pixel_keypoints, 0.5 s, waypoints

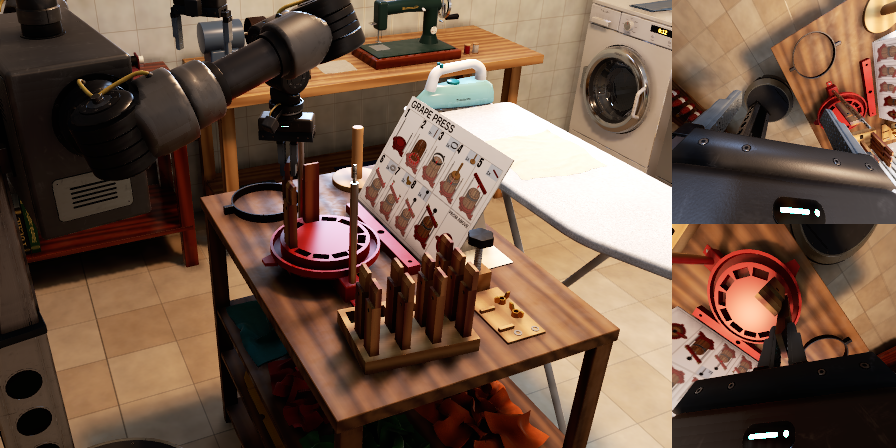R -100 -115 1500, 0 87 49, -100 -5 8, 10. L -303 -406 1628, -1 87 50, 96 15 -24, 110. Base. Camera 1681, 1 -87 -50

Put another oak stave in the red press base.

R450338501457419501447418501 L363154500 B500500500
